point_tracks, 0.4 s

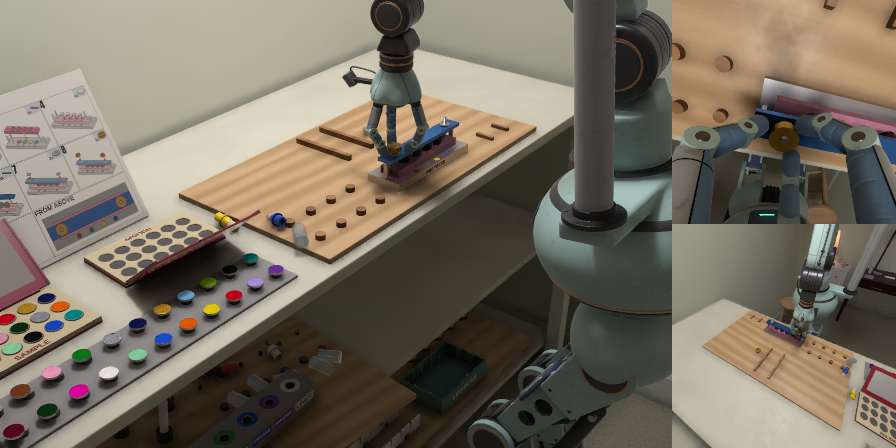R 108 -146 1642, 1 87 50, 83 -29 48, 31, tips 0 -25 147, 20 9 146, -17 18 146. Base. Camera 779, -1 -87 -50
0: (394.9, 82.1, 1.582)
1: (382.3, 147.3, 1.630)
2: (404.6, 140.3, 1.655)
3: (0.000, -0.025, 0.147)
4: (0.020, 0.009, 0.146)
5: (-0.017, 0.018, 0.146)
base: (0.000, 0.000, 0.000)

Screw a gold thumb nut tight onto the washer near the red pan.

0: (395.1, 82.1, 1.582)
1: (393.2, 149.9, 1.620)
2: (393.9, 137.9, 1.665)
4: (0.021, 0.011, 0.146)
5: (-0.020, 0.014, 0.147)
